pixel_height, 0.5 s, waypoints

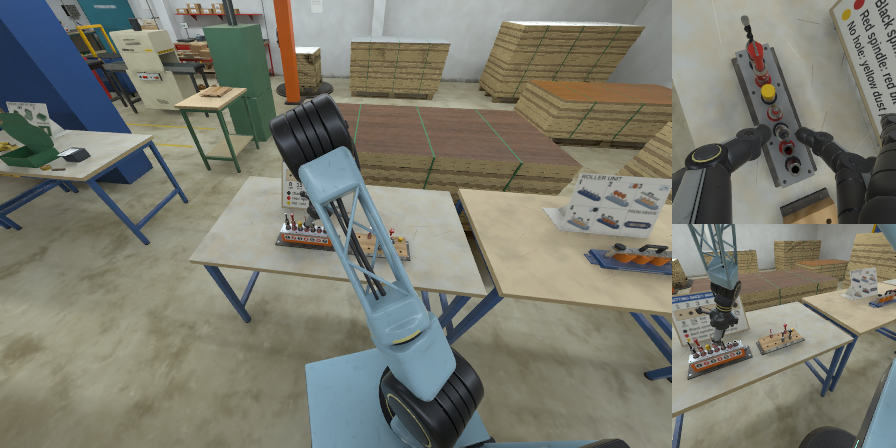R -112 752 771, -32 91 26, 50 -7 86, 30, tips 0 -28 176, 30 118 162, 0 25 177, -30 117 163. Camera 908, 0 71 71, 100 0 0

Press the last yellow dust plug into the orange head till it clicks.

R322210223503504505501t500499500i500507494m500500501r500506495
